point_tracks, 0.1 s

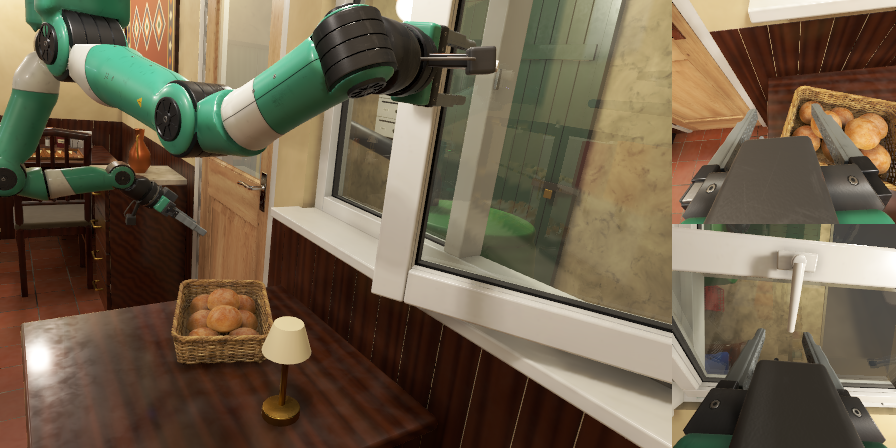R 159 -193 609, 59 -17 79, 12 -95 -30, 55. L -389 7 1330, 60 53 61, 55 29 -79, 80. Base. Camera 665, 11 -96 -27
0: (417.4, 63.5, 0.514)
1: (454.4, 101.9, 0.620)
2: (465.9, 40.8, 0.598)
10: (159.9, 201.7, 1.257)
11: (201.1, 231.0, 1.291)
12: (189.8, 220.5, 1.369)
base: (0.000, 0.000, 0.000)

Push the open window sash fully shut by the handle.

0: (418.9, 45.4, 0.510)
1: (454.7, 88.8, 0.616)
2: (465.7, 26.9, 0.596)
10: (160.0, 201.7, 1.257)
11: (201.1, 231.0, 1.291)
12: (189.7, 220.4, 1.369)
